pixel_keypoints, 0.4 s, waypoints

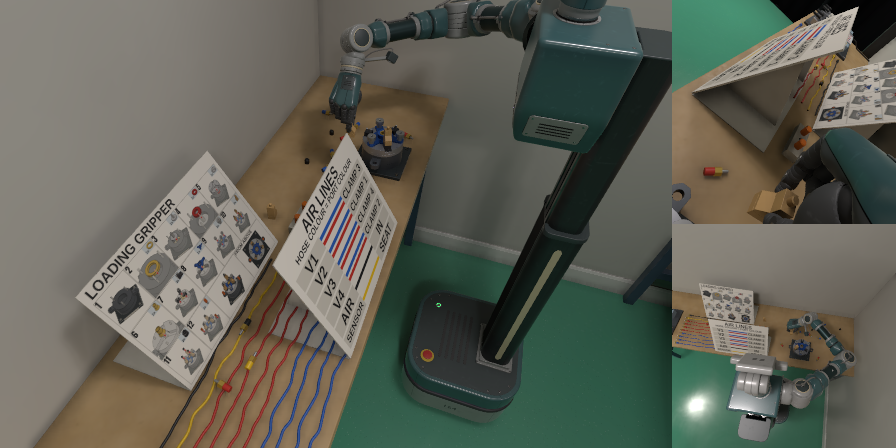R 39 -275 1225, -1 69 73, -26 70 -66, 7, tips 15 31 124, 15 61 125, 7 45 62, -10 43 56, -22 42 51. Base. Camera 884, 0 -68 -73

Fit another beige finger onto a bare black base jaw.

R533282523530338518532343523t501511497i502488496m500499500r500499500l501499500
